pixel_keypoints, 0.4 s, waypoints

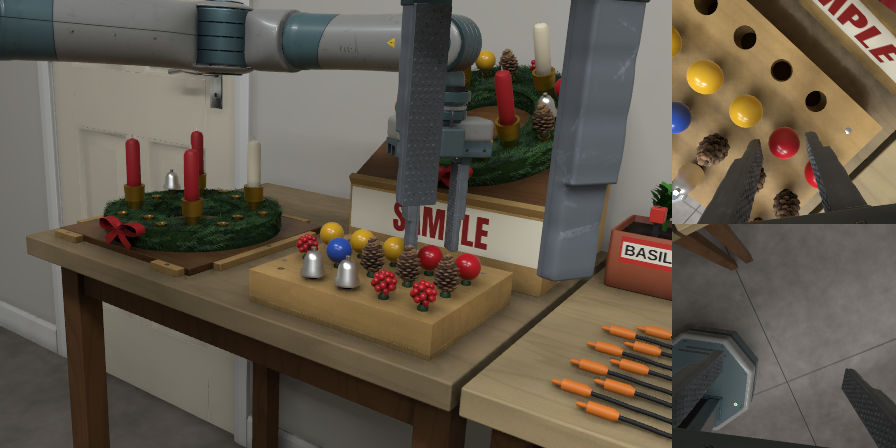R 77 -6 372, -4 96 27, 38 26 -89, 128. L 128 24 936, -4 96 27, 97 -3 24, 47. Base. Camera 358, 4 -96 -26

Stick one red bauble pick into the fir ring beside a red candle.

L598427509 B500500500
